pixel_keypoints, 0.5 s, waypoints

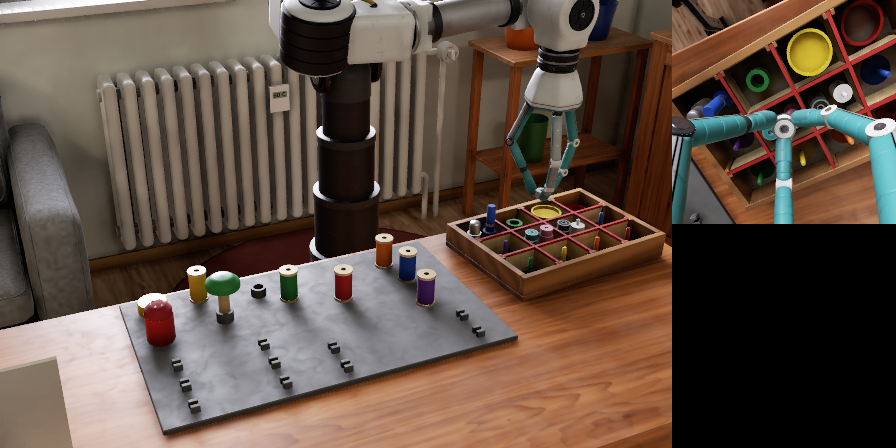R 331 -55 1362, 0 88 47, 87 23 -44, 15, tips 0 -14 199, 12 7 199, -13 7 199. Base. Camera 1534, -1 -89 -46

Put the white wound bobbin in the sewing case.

R750372524735471520747475525t500510497i486493495m512493495 B500501500
